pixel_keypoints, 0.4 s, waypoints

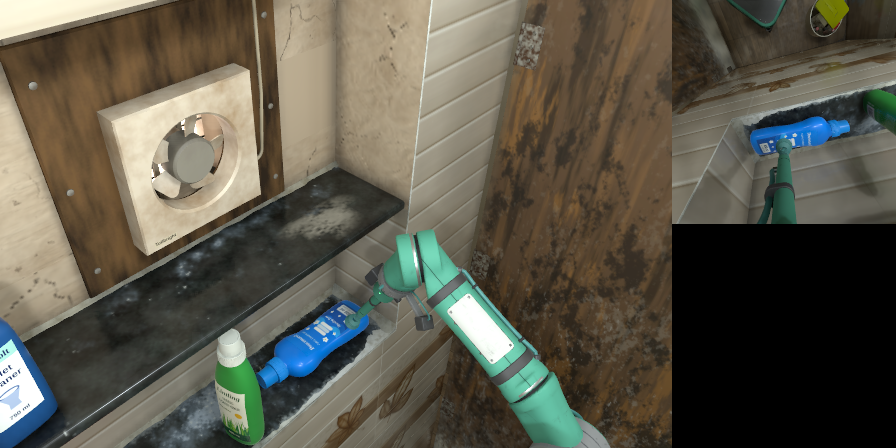R 34 203 1167, -33 48 81, -74 40 -54, 40. Camera 1009, 1 -78 -62

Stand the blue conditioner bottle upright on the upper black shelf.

R525612517512631516492653516
